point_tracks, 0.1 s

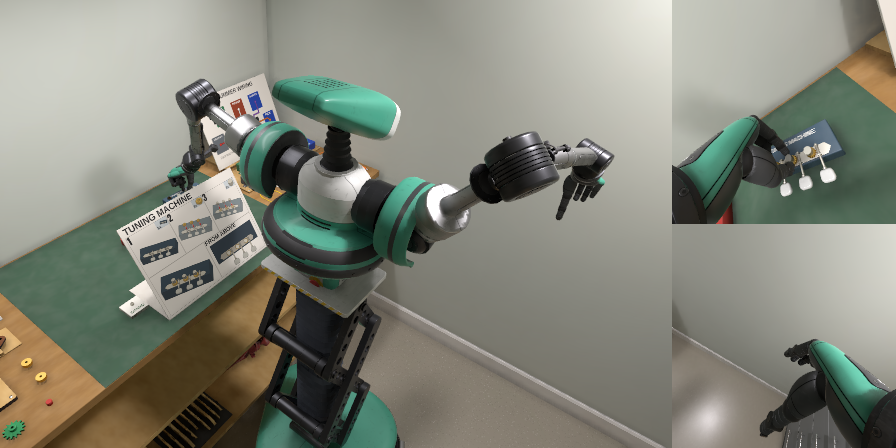R 588 -49 1184, -5 78 62, 60 -48 64, 96, tips 15 -12 123, 21 106 124, 4 106 125, -13 107 122, -28 104 102. L -573 -132 1776, -5 78 62, 86 35 -36, 3, tips 14 -35 124, 16 -61 126, 6 -45 64, -10 -41 56, -22 -41 51. Base. Camera 1092, 5 -78 -62
0: (583.3, 163.3, 1.109)
1: (558.8, 214.3, 1.147)
2: (571.5, 193.9, 1.221)
3: (0.015, -0.012, 0.123)
4: (0.021, 0.106, 0.124)
5: (0.004, 0.106, 0.125)
6: (-0.013, 0.107, 0.122)
7: (-0.028, 0.104, 0.102)
10: (180.2, 161.4, 1.701)
11: (187.3, 189.5, 1.771)
12: (182.9, 187.6, 1.780)
13: (0.014, -0.035, 0.124)
14: (0.016, -0.061, 0.126)
15: (0.006, -0.045, 0.064)
16: (-0.010, -0.041, 0.056)
17: (-0.022, -0.041, 0.051)
base: (0.000, 0.000, 0.000)

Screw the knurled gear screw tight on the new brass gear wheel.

0: (583.5, 163.3, 1.110)
1: (558.9, 214.3, 1.148)
2: (571.6, 193.9, 1.222)
10: (180.8, 161.8, 1.703)
11: (188.7, 189.3, 1.776)
12: (182.3, 188.6, 1.777)
13: (0.015, -0.032, 0.124)
14: (0.016, -0.063, 0.126)
15: (0.006, -0.044, 0.064)
17: (-0.021, -0.041, 0.052)
base: (0.000, 0.000, 0.001)
